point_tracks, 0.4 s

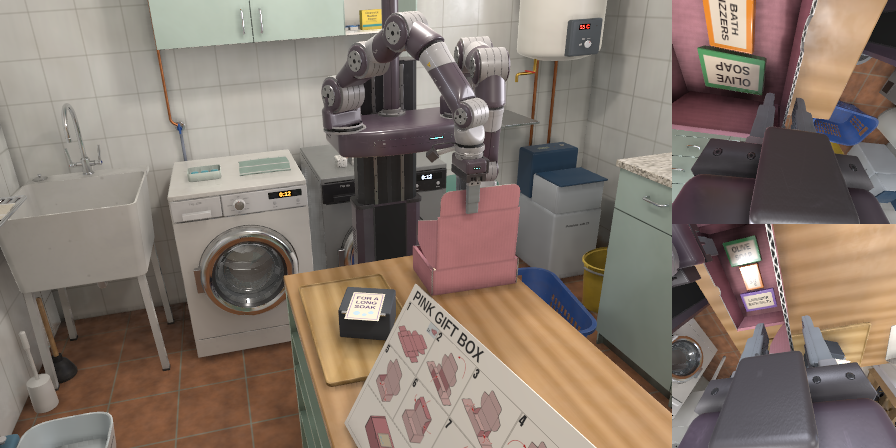R 323 -49 1331, 6 91 40, 19 38 -90, 47. L 417 56 1565, 6 91 40, -18 -38 90, 26. Base. Camera 746, -6 -92 -39
0: (467.8, 156.2, 1.283)
1: (460.7, 198.5, 1.362)
2: (471.7, 208.0, 1.301)
10: (481.2, 203.8, 1.517)
11: (475.8, 239.0, 1.586)
12: (482.6, 245.7, 1.544)
base: (0.000, 0.000, 0.000)

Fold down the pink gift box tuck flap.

0: (467.9, 156.3, 1.283)
1: (463.9, 201.4, 1.343)
2: (468.3, 205.2, 1.319)
10: (481.2, 203.8, 1.517)
11: (477.7, 240.8, 1.574)
12: (480.7, 243.7, 1.556)
